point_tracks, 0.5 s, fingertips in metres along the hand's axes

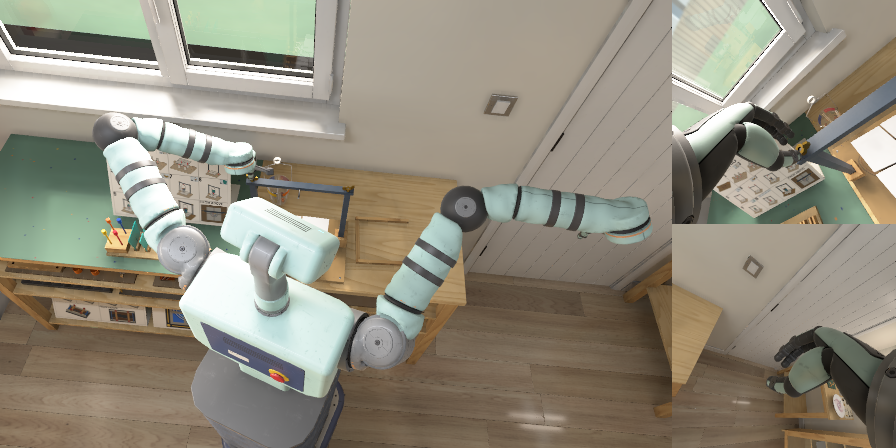R 558 11 1074, -7 53 85, 51 -71 49, 22, tips 12 22 104, 20 56 105, 5 57 105. L -250 -151 1406, -6 55 84, 5 84 -54, 18, tips 13 -24 104, 20 -54 105, 5 -55 106. Base. Camera 1486, 7 -53 -84
0: (612.4, 197.4, 0.972)
1: (580.1, 234.8, 1.064)
2: (584.8, 221.4, 1.084)
3 thumb: (0.012, 0.022, 0.104)
4 index: (0.020, 0.056, 0.105)
5 middle: (0.005, 0.057, 0.105)
10: (246.5, 144.0, 1.306)
11: (250.0, 176.9, 1.396)
12: (250.6, 166.9, 1.416)
13 thumb: (0.013, -0.024, 0.104)
14 index: (0.020, -0.054, 0.105)
15 middle: (0.005, -0.055, 0.106)
base: (0.000, 0.000, 0.000)

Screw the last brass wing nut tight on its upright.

0: (612.8, 197.6, 0.973)
1: (580.5, 235.0, 1.064)
2: (585.2, 221.5, 1.085)
3 thumb: (0.013, 0.022, 0.104)
5 middle: (0.006, 0.057, 0.105)
10: (247.3, 144.2, 1.305)
11: (256.2, 174.0, 1.403)
12: (244.8, 169.3, 1.409)
15 middle: (0.005, -0.054, 0.106)
